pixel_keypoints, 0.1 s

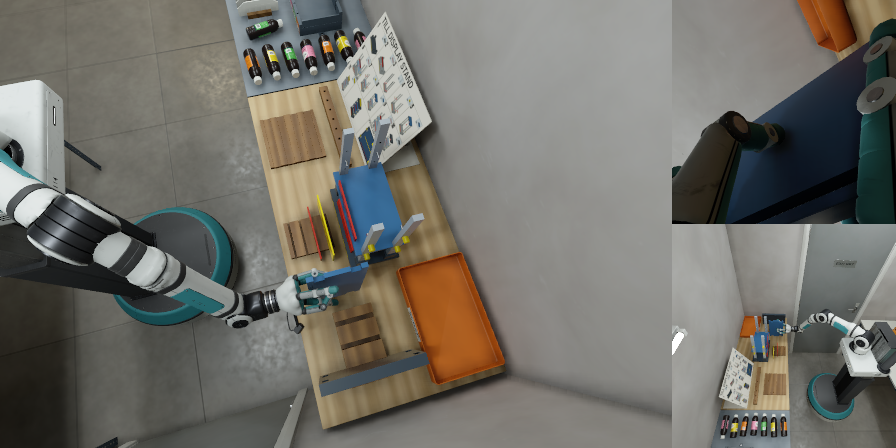R -8 162 863, 96 -25 10, -27 -89 37, 7, tips 0 -12 143, 100 -32 140, 6 9 143, -7 10 143, -100 -32 140. Base. Camera 1026, 3 -31 -95

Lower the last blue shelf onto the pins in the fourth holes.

R449604481495589479493580479t500520486i500500500m494484489r509485488l500500500
